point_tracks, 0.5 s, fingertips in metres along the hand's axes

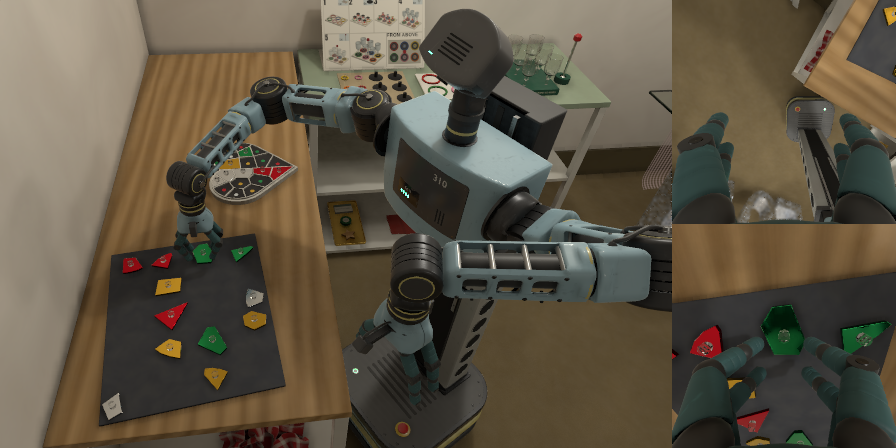R -339 67 1277, -3 76 65, 99 -6 12, 40, tips 19 -28 131, 19 28 131, -19 28 131, -19 -28 131. L 95 214 803, -4 71 70, -58 -58 56, 112, tips 19 66 131, 19 -66 131, -19 -66 131, -19 66 131. Base. Camera 995, 4 -72 -70
0: (192.9, 212.6, 1.199)
1: (187.8, 250.5, 1.273)
2: (212.4, 248.8, 1.280)
3 thumb: (0.019, -0.028, 0.131)
4 index: (0.019, 0.028, 0.131)
5 middle: (-0.019, 0.028, 0.131)
6 ring: (-0.019, -0.028, 0.131)
10: (405.1, 313.3, 0.720)
11: (369.1, 328.9, 0.841)
12: (423.4, 390.0, 0.766)
13 thumb: (0.019, 0.066, 0.131)
14 index: (0.019, -0.066, 0.131)
15 middle: (-0.019, -0.066, 0.131)
16 ring: (-0.019, 0.066, 0.131)
base: (0.000, 0.000, 0.000)

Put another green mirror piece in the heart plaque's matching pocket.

0: (194.0, 217.3, 1.210)
1: (193.9, 254.2, 1.285)
2: (208.3, 253.2, 1.290)
3 thumb: (0.019, -0.015, 0.130)
4 index: (0.019, 0.017, 0.131)
5 middle: (-0.019, 0.017, 0.131)
6 ring: (-0.019, -0.016, 0.131)
10: (405.4, 313.4, 0.720)
11: (369.3, 329.0, 0.841)
12: (423.6, 390.1, 0.766)
